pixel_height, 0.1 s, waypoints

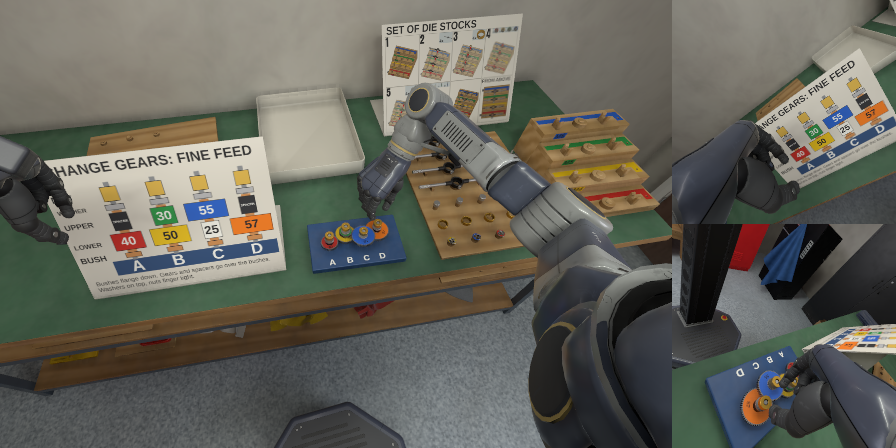R 97 575 445, 0 100 -1, -75 -1 -66, 14, tips 15 27 124, 15 67 125, 6 44 74, -10 40 66, -21 39 60. L -346 335 241, -1 100 0, 25 0 -97, 14, tips 15 -27 124, 15 -67 126, 7 -44 74, -10 -40 66, -21 -39 59. Base. Head -14 54. Camera 683, 0 81 58, 100 0 0

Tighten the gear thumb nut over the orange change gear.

R378217082500464500501t500500501i500500500m500500500r500500500l499499499 L061221348500499499501t500500500i500501500m500501500r500500500l500500499 B500500500 E502500
